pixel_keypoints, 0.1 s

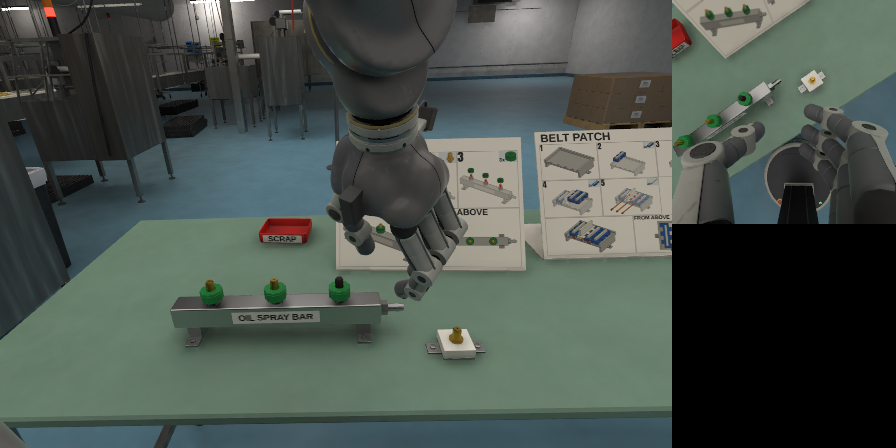R 67 36 456, 15 66 74, 80 37 -48, 49, tips 0 -38 175, 30 34 178, 0 34 178, -30 34 178. Base. Camera 458, -4 -91 -42

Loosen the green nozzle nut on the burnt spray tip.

R536428576520520556565556546t500500500i500501500m500501500r500501500 B500500500
